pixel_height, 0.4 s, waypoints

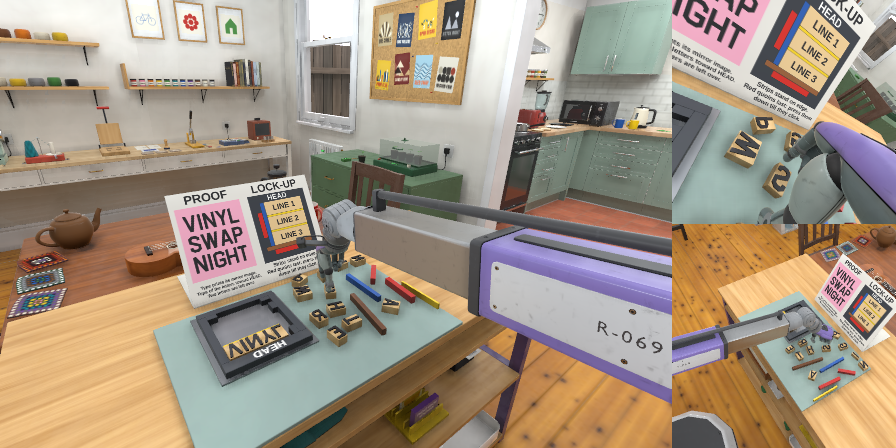R -22 478 776, 1 100 -7, -22 7 97, 36, tips 15 9 122, 15 86 123, 6 36 87, -9 31 78, -19 33 71. Base. Camera 550, 0 38 92, 100 -1 0

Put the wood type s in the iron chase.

R334276065507507501500t500500500i500500499m500500500r500500499l500500500 B500500500
